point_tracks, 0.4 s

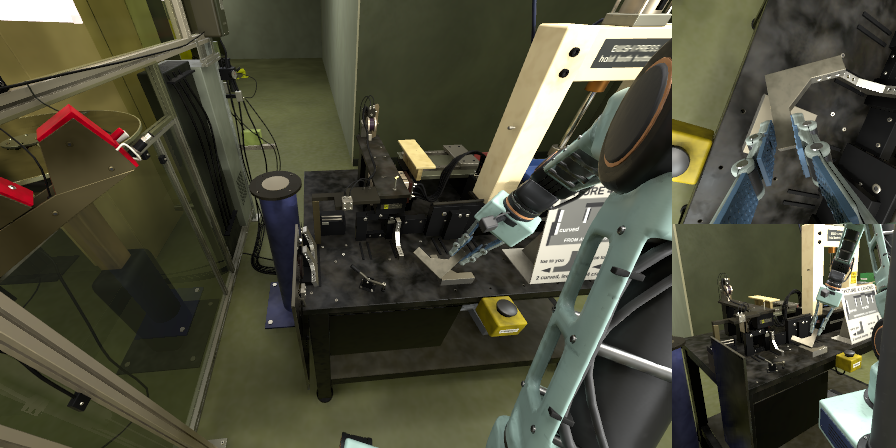R 321 75 667, -24 57 78, -66 -69 30, 20. Base. Camera 611, 0 -76 -65
0: (494.6, 225.8, 0.573)
1: (467.3, 258.1, 0.661)
2: (454.6, 246.7, 0.673)
base: (0.000, 0.000, 0.000)

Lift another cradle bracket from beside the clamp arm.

0: (501.6, 228.3, 0.565)
1: (472.6, 251.5, 0.668)
2: (465.1, 246.7, 0.671)
